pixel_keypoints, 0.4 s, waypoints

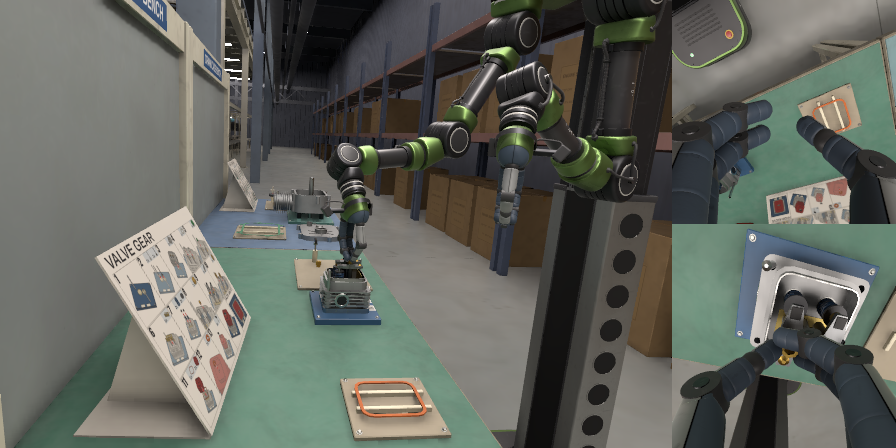R 38 79 1090, -6 98 20, -45 -20 87, 0, tips 0 -10 144, 12 0 143, -12 15 147. L 295 -13 769, -6 98 19, -39 15 -91, 20, tips 0 19 145, 12 -18 146, -12 -18 147. Base. Camera 437, 6 -98 -19

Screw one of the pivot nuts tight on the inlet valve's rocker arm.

R518475502517549499511544504t500496500i500504500m500504500 L677383500667490504667485498t500500500i500500500m500500500 B500501500
